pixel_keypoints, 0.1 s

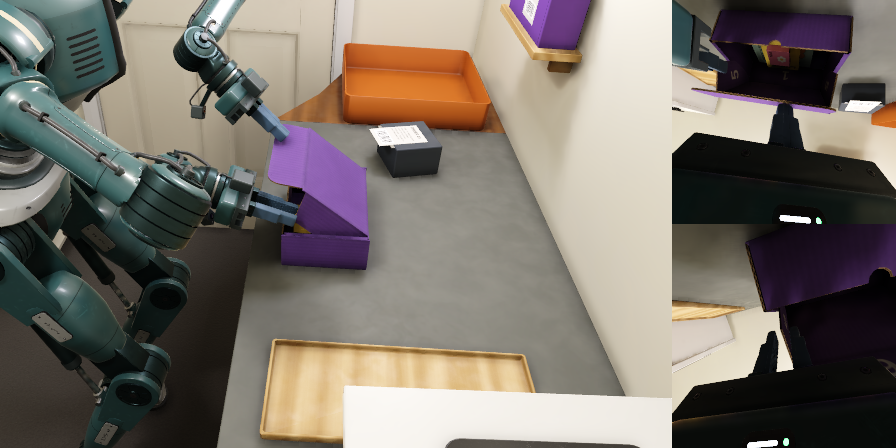R -81 -17 1041, 93 31 21, 4 -64 77, 18. L -102 -168 1108, 70 66 27, 25 -58 78, 0. Base. Camera 738, 7 -79 -61

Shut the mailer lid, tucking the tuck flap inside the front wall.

R373457482441500482443480483 L396293500446360500443367500 B500500500
